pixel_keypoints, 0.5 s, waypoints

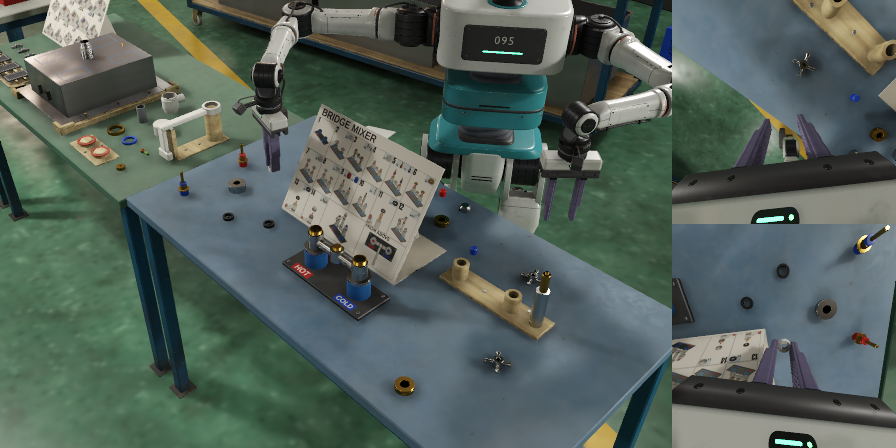R -168 -161 1946, 1 79 61, -45 -54 71, 22. L 535 -24 1747, 1 80 60, -100 -1 3, 49. Base. Camera 1168, 0 -79 -61

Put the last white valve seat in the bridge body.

R454390401460457407450449401 L649416554627472554660478549 B500500500
